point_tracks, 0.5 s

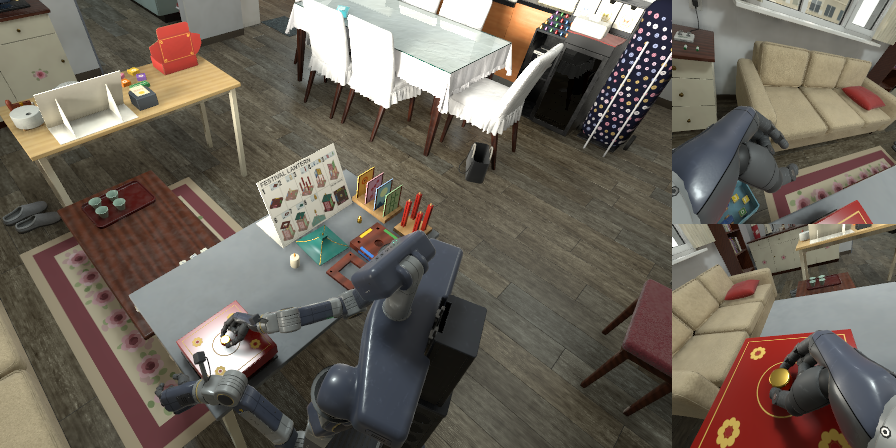R -351 370 1283, -66 74 13, -58 -60 55, 14, tips 15 28 124, 15 68 125, 6 45 63, -10 42 56, -22 42 51. L -468 443 1123, -54 -3 84, 76 -44 48, 13, tips 15 -27 124, 15 -67 126, 7 -44 74, -10 -40 66, -21 -39 59. Base. Camera 1315, 5 -69 -73
0: (249.1, 311.8, 1.268)
1: (227.8, 342.6, 1.274)
2: (223.3, 334.6, 1.292)
3: (0.015, 0.028, 0.124)
4: (0.015, 0.068, 0.125)
5: (0.006, 0.045, 0.063)
6: (-0.010, 0.042, 0.056)
7: (-0.022, 0.042, 0.051)
10: (177.3, 397.8, 1.023)
11: (173.6, 377.1, 1.131)
12: (162.5, 384.4, 1.116)
13: (0.015, -0.027, 0.124)
14: (0.015, -0.067, 0.126)
15: (0.007, -0.044, 0.074)
16: (-0.010, -0.040, 0.066)
17: (-0.021, -0.039, 0.059)
base: (0.000, 0.000, 0.000)

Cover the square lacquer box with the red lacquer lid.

0: (249.5, 312.7, 1.270)
1: (227.1, 341.7, 1.280)
2: (224.3, 336.7, 1.291)
3: (0.017, 0.045, 0.120)
4: (0.018, 0.052, 0.120)
5: (0.007, 0.045, 0.063)
10: (177.3, 397.8, 1.023)
11: (173.6, 377.1, 1.131)
12: (162.6, 384.3, 1.116)
13: (0.015, -0.028, 0.124)
14: (0.015, -0.066, 0.126)
15: (0.006, -0.043, 0.073)
16: (-0.010, -0.040, 0.065)
